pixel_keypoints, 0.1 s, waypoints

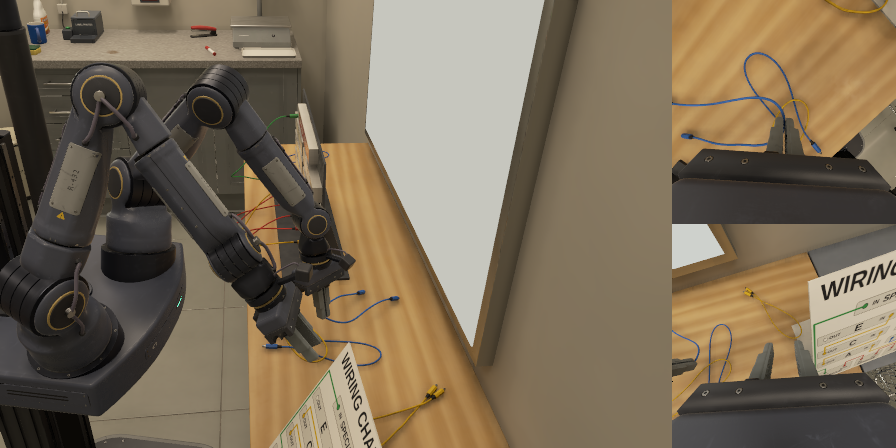R -43 218 1065, 55 74 38, -9 51 -86, 30. L -28 194 1324, 10 92 39, -70 34 -63, 3. Base. Camera 950, 4 -86 -51

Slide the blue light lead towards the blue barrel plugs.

R433611494475667495471696495 L473572498478647499483642496 B500499500
